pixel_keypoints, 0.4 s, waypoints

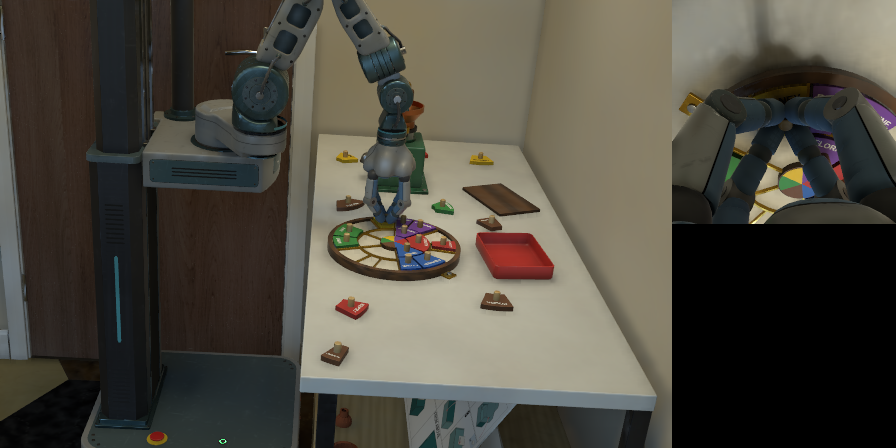R 106 -22 1926, -5 92 39, 65 33 -69, 7, tips 0 -11 157, 13 0 157, 0 15 157, -13 0 157. Base. Camera 783, 6 -91 -40

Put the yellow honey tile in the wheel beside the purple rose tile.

R553401499541476503556486496t500490500i508500500m500508500r490500500
